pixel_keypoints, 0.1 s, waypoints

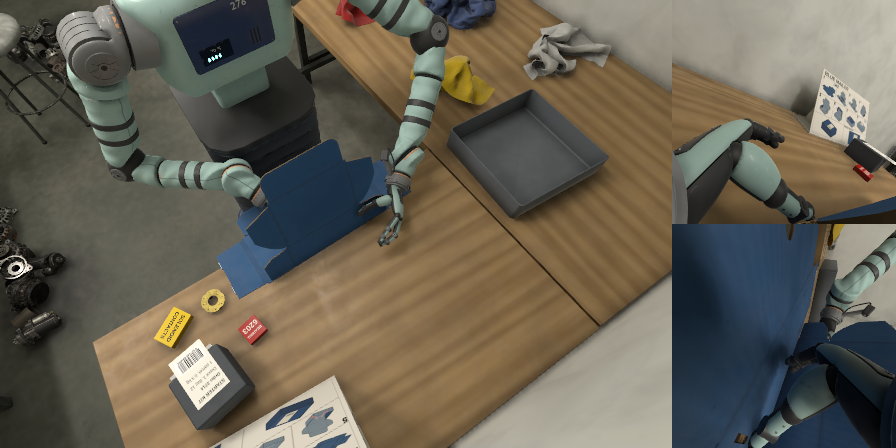R -95 20 961, 30 93 20, 95 -31 3, 81, tips 11 -10 103, 18 91 104, 4 90 105. L 83 4 905, -81 59 4, -52 -75 41, 80, tips 8 4 103, 18 -88 105, 4 -90 105. Base. Camera 1710, -6 -45 -89

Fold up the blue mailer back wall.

R448446509445520511480504512t523512502i513502498m500500500 L591474478538497483566547480t503504501i500500500m500501500 B500500500
